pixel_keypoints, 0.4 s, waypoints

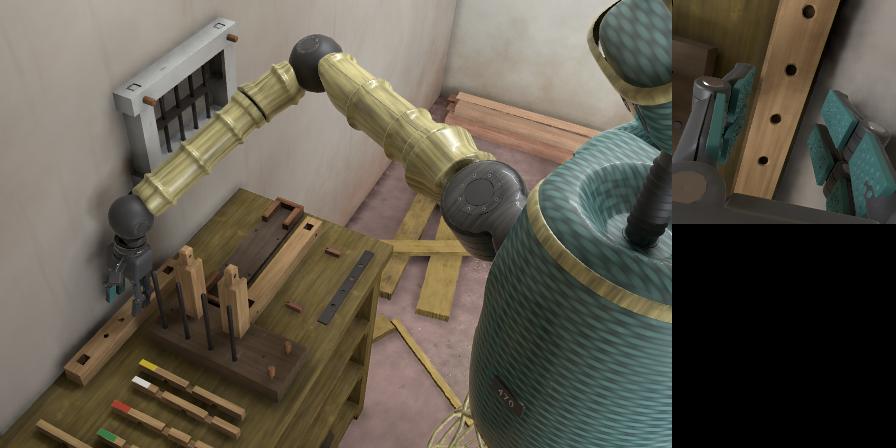R -451 159 1434, -22 75 62, -88 -43 21, 55. Base. Camera 1214, 4 -72 -69

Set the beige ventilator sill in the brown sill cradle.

R296577530 B500500500
